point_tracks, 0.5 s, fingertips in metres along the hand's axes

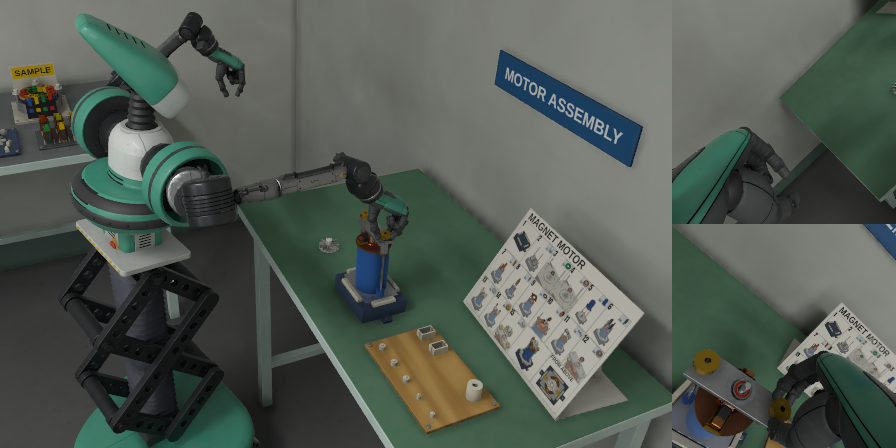R 115 22 1682, -5 85 53, 91 -19 38, 17, tips 16 29 124, 24 61 125, 6 62 126, -10 41 62, -21 40 56. L -304 -385 2096, -4 84 54, -97 10 -24, 8, tips 15 -31 124, 15 -63 126, 7 -44 74, -10 -40 66, -22 -39 59. Base. Camera 1161, 3 -84 -54
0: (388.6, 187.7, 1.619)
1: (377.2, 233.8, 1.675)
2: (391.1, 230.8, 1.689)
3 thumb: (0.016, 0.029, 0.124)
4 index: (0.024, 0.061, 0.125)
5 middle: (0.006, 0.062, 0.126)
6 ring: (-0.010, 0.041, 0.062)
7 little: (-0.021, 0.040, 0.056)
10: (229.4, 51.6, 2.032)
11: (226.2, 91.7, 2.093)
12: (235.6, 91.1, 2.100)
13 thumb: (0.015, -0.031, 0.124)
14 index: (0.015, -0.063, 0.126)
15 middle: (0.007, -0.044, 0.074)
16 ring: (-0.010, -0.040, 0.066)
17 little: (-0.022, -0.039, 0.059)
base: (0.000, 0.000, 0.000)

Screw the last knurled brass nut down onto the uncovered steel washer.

0: (388.7, 189.4, 1.616)
1: (379.9, 232.0, 1.686)
2: (388.0, 235.4, 1.675)
3 thumb: (0.016, 0.044, 0.120)
4 index: (0.022, 0.052, 0.123)
5 middle: (0.006, 0.051, 0.122)
6 ring: (-0.010, 0.041, 0.058)
7 little: (-0.021, 0.040, 0.053)
10: (229.3, 51.5, 2.031)
11: (226.1, 91.7, 2.093)
12: (235.5, 91.1, 2.099)
14 index: (0.015, -0.062, 0.125)
17 little: (-0.021, -0.039, 0.059)
